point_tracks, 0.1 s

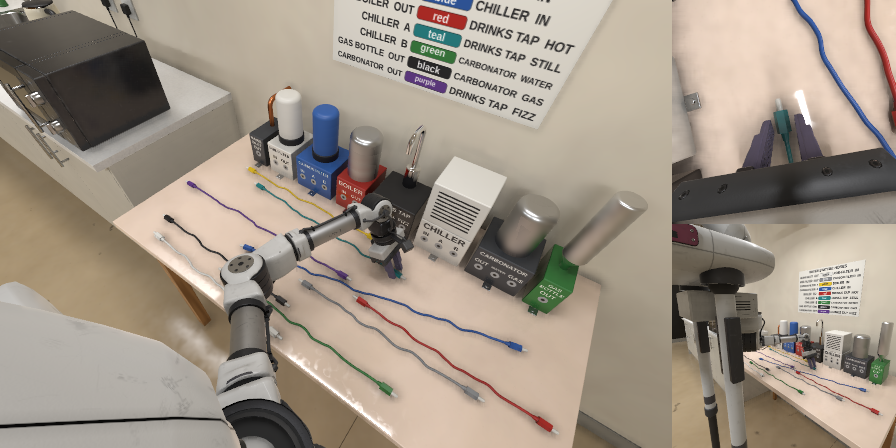R 172 135 952, 31 79 53, -62 59 -51, 28. Base. Camera 829, 3 -65 -76
0: (384.7, 237.8, 0.888)
1: (398.4, 263.8, 0.964)
2: (389.8, 274.8, 0.939)
base: (0.000, 0.000, 0.000)

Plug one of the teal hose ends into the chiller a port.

0: (384.7, 237.8, 0.887)
1: (396.0, 266.9, 0.957)
2: (392.4, 271.5, 0.946)
